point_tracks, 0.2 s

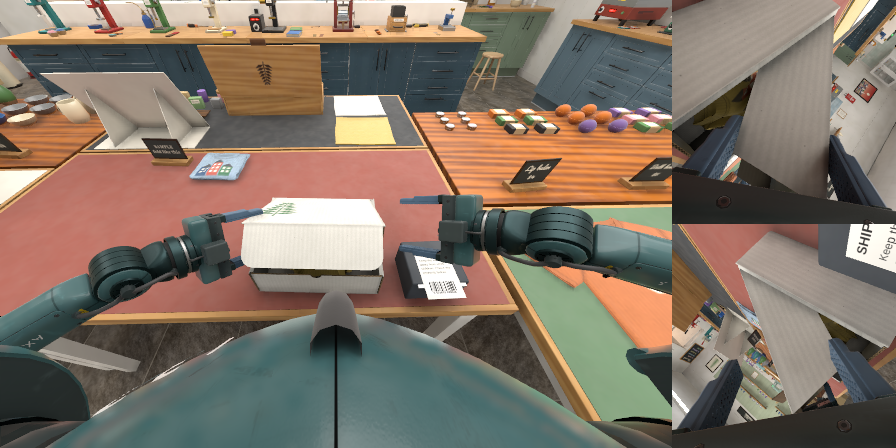R 140 2 438, -69 -7 72, 2 99 10, 82. L -158 18 458, 69 -25 68, -6 -95 -29, 75. Base. Head 0 49. Camera 502, 0 -66 -75
0: (476.7, 229.3, 0.352)
1: (406.9, 197.9, 0.433)
2: (405.9, 249.6, 0.444)
10: (191.8, 251.5, 0.376)
11: (253.8, 209.0, 0.444)
12: (261.3, 252.8, 0.472)
base: (0.000, 0.000, 0.000)
head: (0.000, 0.851)

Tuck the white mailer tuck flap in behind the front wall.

0: (482.0, 209.4, 0.334)
1: (407.3, 189.5, 0.426)
2: (411.0, 243.1, 0.423)
10: (192.0, 251.4, 0.377)
11: (254.3, 210.8, 0.447)
12: (261.2, 252.6, 0.472)
